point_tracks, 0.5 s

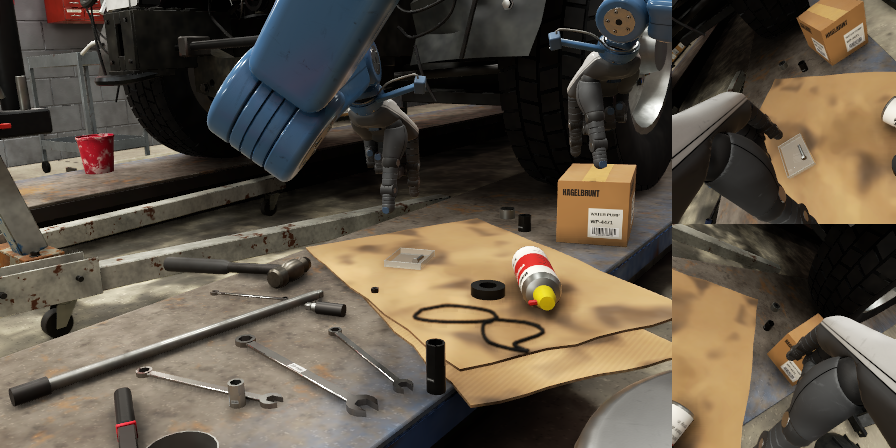R 467 -133 1224, 5 97 24, 8 -24 97, 97, tips 21 -16 175, 22 143 178, 9 62 106, -14 57 94, -30 55 85. L 125 -56 1243, 11 97 22, -42 24 -87, 88, tips 22 9 177, 21 -137 179, 9 -62 106, -14 -57 94, -31 -55 85. Camera 426, -5 -97 -24
0: (588.5, 85.6, 1.196)
1: (595.4, 155.9, 1.168)
2: (577.5, 147.2, 1.281)
3: (0.021, -0.016, 0.175)
4: (0.022, 0.143, 0.178)
5: (0.009, 0.062, 0.106)
6: (-0.014, 0.057, 0.094)
7: (-0.030, 0.055, 0.085)
10: (395.8, 129.7, 1.217)
11: (391.3, 199.4, 1.196)
12: (410.4, 187.7, 1.290)
13: (0.022, 0.009, 0.177)
14: (0.021, -0.137, 0.179)
15: (0.009, -0.062, 0.106)
16: (-0.014, -0.057, 0.094)
17: (-0.031, -0.055, 0.085)

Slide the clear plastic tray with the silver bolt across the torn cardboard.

0: (588.5, 85.8, 1.196)
1: (595.4, 156.2, 1.168)
2: (577.4, 147.4, 1.281)
3: (0.021, -0.015, 0.175)
4: (0.022, 0.148, 0.176)
5: (0.008, 0.061, 0.106)
7: (-0.030, 0.054, 0.086)
10: (403.1, 160.0, 1.297)
11: (398.6, 225.7, 1.277)
12: (416.6, 212.9, 1.371)
14: (0.021, -0.142, 0.178)
17: (-0.030, -0.055, 0.084)
